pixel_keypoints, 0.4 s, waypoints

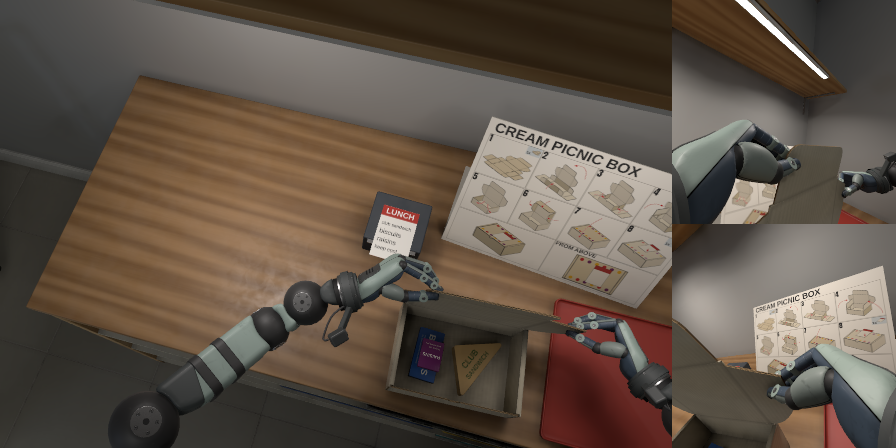R 405 178 908, -87 -15 46, 34 -87 35, 0, tips 12 31 105, 20 40 105, 3 44 104, -11 45 103. L 151 105 830, 93 36 11, -37 89 25, 0, tips 15 -35 104, 15 -46 106, 3 -42 103, -10 -41 101. Base. Camera 1952, 0 -37 -93

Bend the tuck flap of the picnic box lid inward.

R817681500734663500737646500t503525489i496490496m501498500r501493497 L523579497589623513595612504t498482491i501516492m500502499r500500500 B500500500
